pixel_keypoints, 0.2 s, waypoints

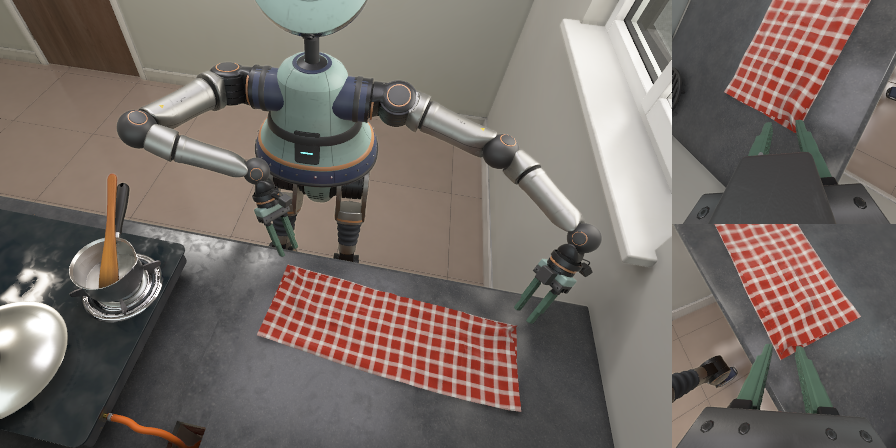R -132 66 1107, 30 87 40, -75 47 -47, 33. L 474 220 1012, -38 82 42, -34 -55 76, 34. Camera 1014, 3 -60 -80

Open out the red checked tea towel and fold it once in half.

R433467484457518486441533486 L721565483684610484700633484
